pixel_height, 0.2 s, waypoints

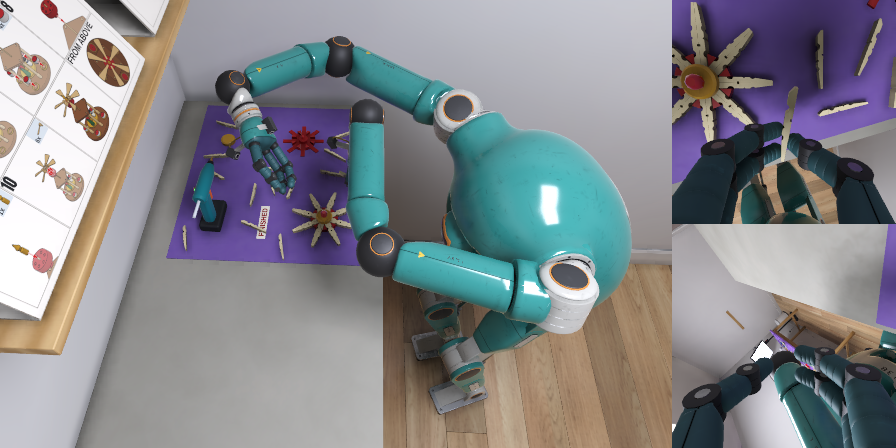R -120 819 665, 45 36 -82, 40 74 55, 20, tips 0 -19 145, 12 18 147, -12 18 146. L 45 994 820, -5 99 9, 37 -7 93, 1, tips 0 10 145, 12 -8 147, -12 -8 147. Base. Camera 1067, -1 82 57, 100 1 0

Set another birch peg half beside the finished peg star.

R280183248500500500499t500500500i500499500m500499500 L360183037491491494499t500494497i500506498m500505498 B500500500
